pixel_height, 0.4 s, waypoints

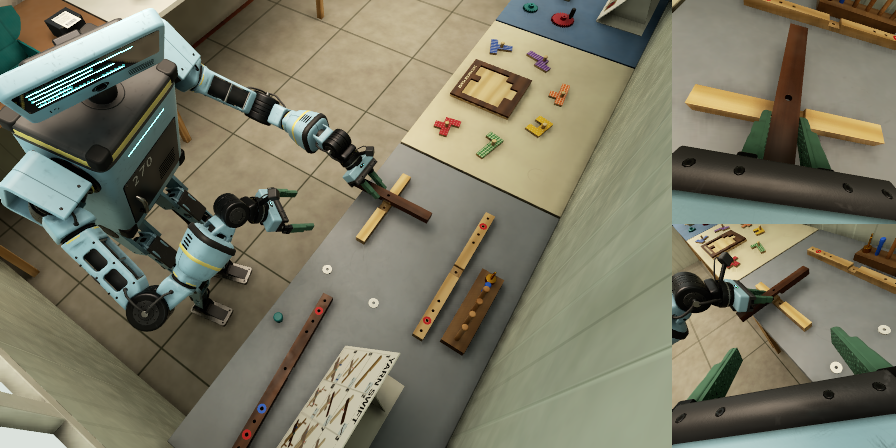R -136 1018 643, 75 57 34, 42 0 -91, 110. L 98 1182 814, 64 62 -45, -57 -1 -82, 32. Base. Camera 1240, -3 86 50, 100 4 0

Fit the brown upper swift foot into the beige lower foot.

R299209222500501500500 L374198033500501500469 B500500500
